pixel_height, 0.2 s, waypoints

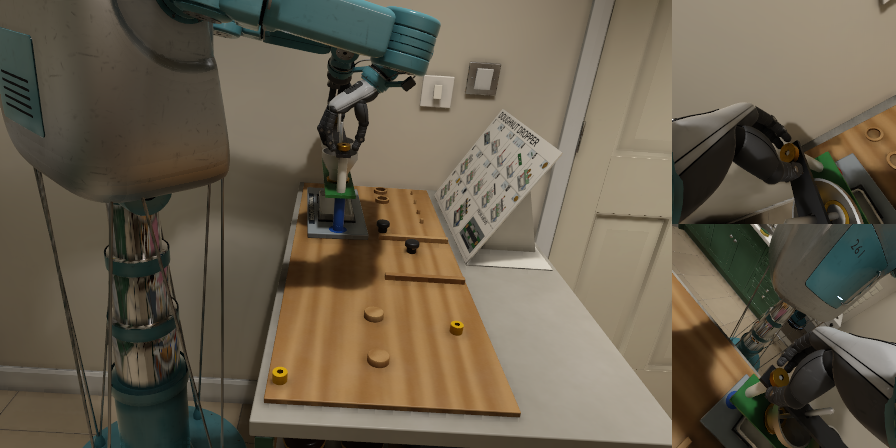R 37 306 1107, 0 100 -1, -98 0 -20, 36, tips 15 21 124, 21 72 125, 4 72 126. L 26 305 1360, 0 100 0, 20 0 -98, 36, tips 15 -21 125, 22 -72 126, 4 -72 125. Base. Camera 532, 3 41 91, 100 -7 0

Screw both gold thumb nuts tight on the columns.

R343144226500500500495t500504500i500496500m500495500 L337117227500500500494t500494500i499505500m500504500 B500500500
